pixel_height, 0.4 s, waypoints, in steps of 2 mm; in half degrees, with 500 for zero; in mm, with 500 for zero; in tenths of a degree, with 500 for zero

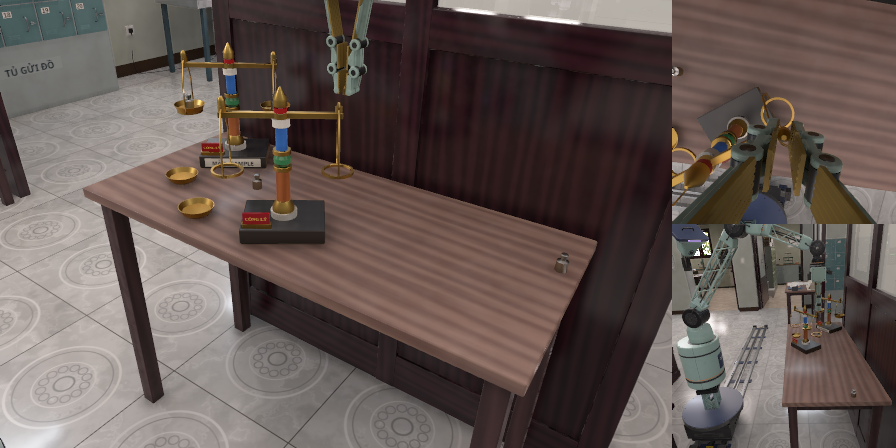R 27 276 1027, 2 100 1, 83 -1 -55, 13. Base. Camera 1365, 1 50 86, 100 -2 0

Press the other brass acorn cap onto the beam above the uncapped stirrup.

R338085539499500502495 B500500500
